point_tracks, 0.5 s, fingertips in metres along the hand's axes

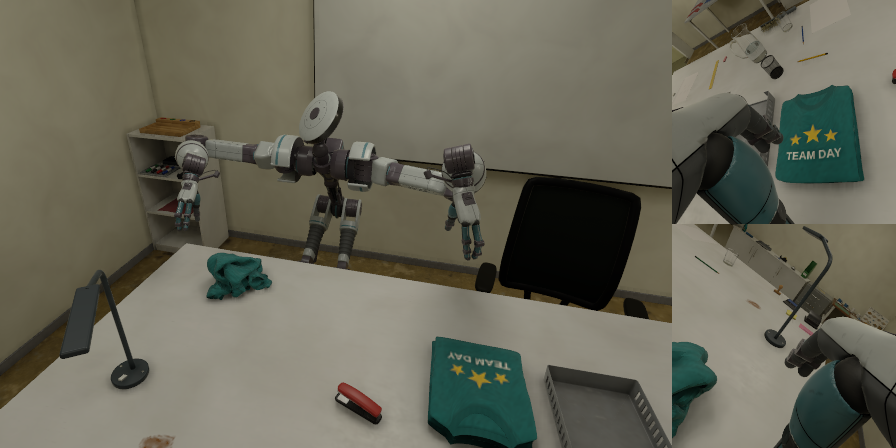R -596 -8 1659, -4 97 26, -5 25 -97, 119, tips 21 -14 152, 30 130 154, 6 130 155. L 386 50 1267, 2 79 61, -24 -59 77, 119, tips 22 14 152, 30 -130 154, 6 -130 154. Base. Camera 1051, 1 -87 -49
0: (188.1, 192.1, 1.628)
1: (196.2, 216.9, 1.726)
2: (182.6, 225.3, 1.591)
3 thumb: (0.021, -0.014, 0.152)
4 index: (0.030, 0.130, 0.154)
5 middle: (0.006, 0.130, 0.155)
10: (464.7, 207.6, 1.194)
11: (447.8, 225.8, 1.321)
12: (469.1, 253.1, 1.214)
13 thumb: (0.022, 0.014, 0.152)
14 index: (0.030, -0.130, 0.154)
15 middle: (0.006, -0.130, 0.154)
base: (0.000, 0.000, 0.000)

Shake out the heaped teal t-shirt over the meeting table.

0: (205.4, 193.1, 1.634)
1: (209.8, 213.0, 1.747)
2: (208.8, 227.2, 1.627)
10: (464.7, 207.5, 1.195)
11: (447.8, 225.7, 1.321)
12: (469.1, 253.1, 1.214)
